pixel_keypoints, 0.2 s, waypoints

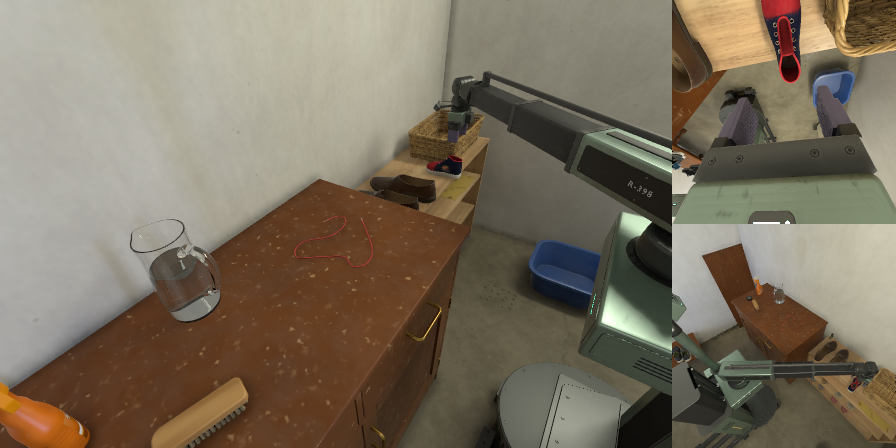R 481 -353 1254, 10 79 61, 62 -53 58, 74. Camera 724, -10 -79 -61

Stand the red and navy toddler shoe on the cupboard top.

R622332514
